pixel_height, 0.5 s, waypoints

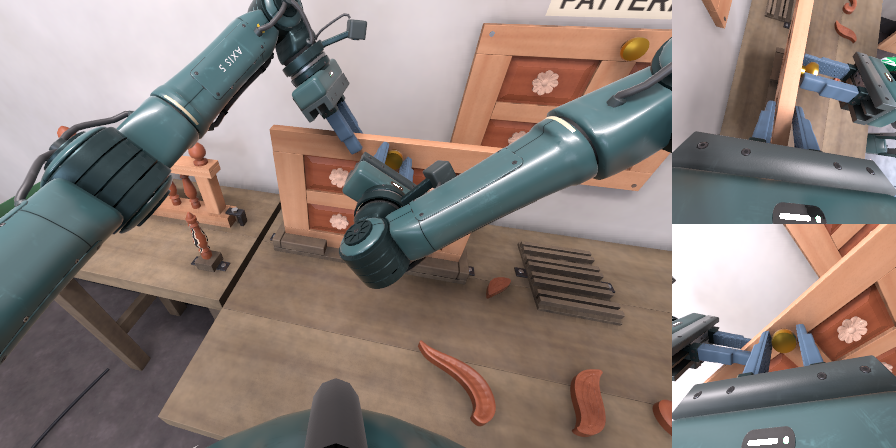R 93 237 420, 25 -1 97, 85 49 -21, 35. L 33 227 461, 56 82 -14, -23 -1 -97, 25. Base. Head 0 42. Camera 499, 0 67 74, 100 0 0

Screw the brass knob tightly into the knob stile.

R393158262500500501515 L355139273500500500511 B500500500 E500499
